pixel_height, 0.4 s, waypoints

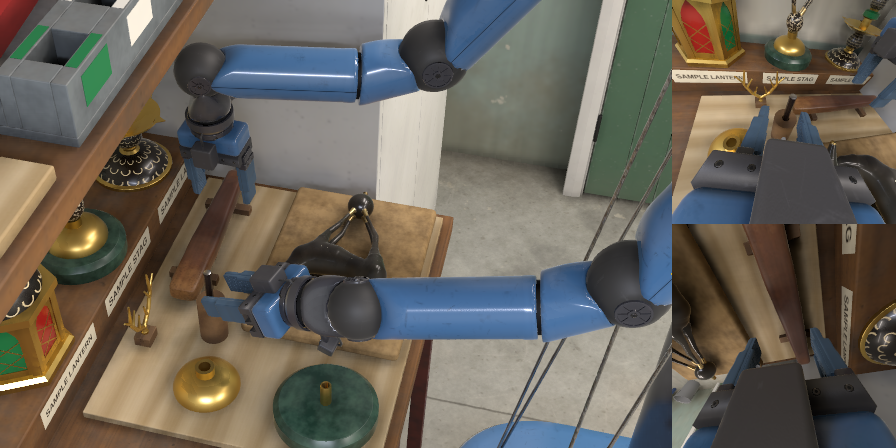R -166 1018 1174, 7 100 5, -94 4 33, 72. L -145 1001 936, -79 39 47, 50 -1 86, 42. Base. Camera 1118, 0 68 73, 100 -1 0

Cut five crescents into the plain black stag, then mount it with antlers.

R251176146495549511500 L223317115492473476510 B500500500
